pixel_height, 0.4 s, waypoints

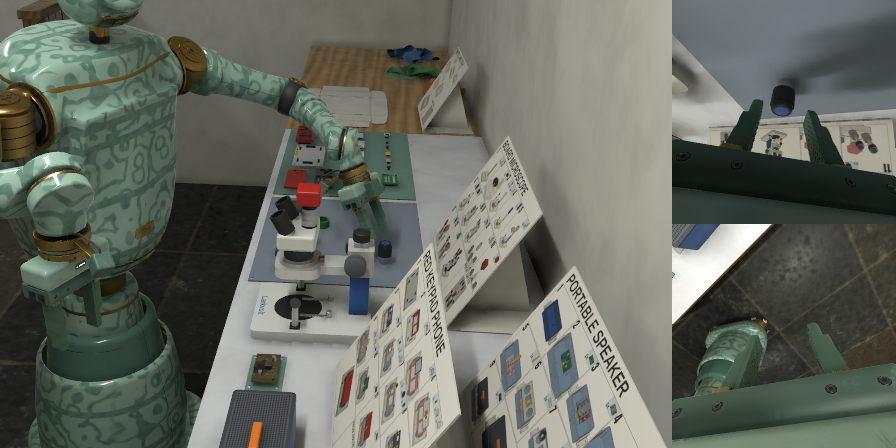R -336 588 844, 0 100 0, -45 0 -89, 53. L 115 752 1490, 40 88 -25, 53 0 85, 47. Base. Camera 826, 1 44 90, 100 -3 0

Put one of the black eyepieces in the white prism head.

R076328238500500500501 L383246038500500500500 B500500500
